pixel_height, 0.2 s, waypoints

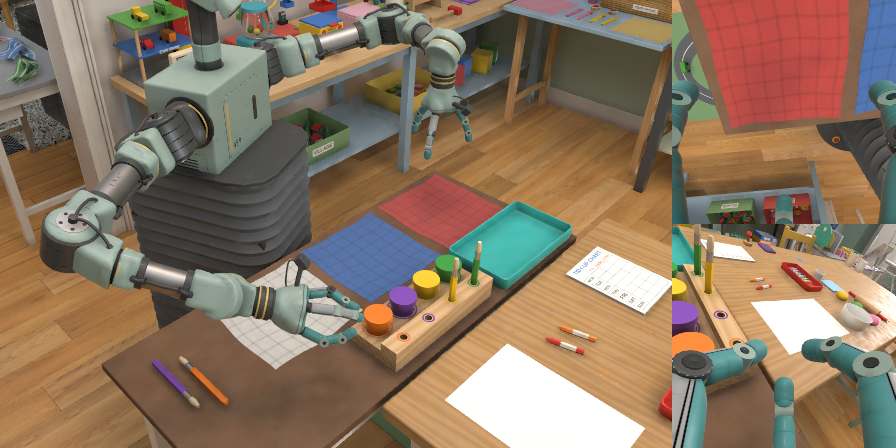R 22 843 871, 96 28 4, 0 14 -99, 34, tips 0 -25 146, 22 13 146, -22 13 147. L 251 805 1480, 0 100 0, -39 0 -92, 142, tips 0 82 147, 71 -41 147, -71 -41 147. Base. Camera 1009, -1 59 81, 100 1 0

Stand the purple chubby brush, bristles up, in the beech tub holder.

R340322166498509507499t500500500i500500500m500500500 L436138204500500500500 B500500500
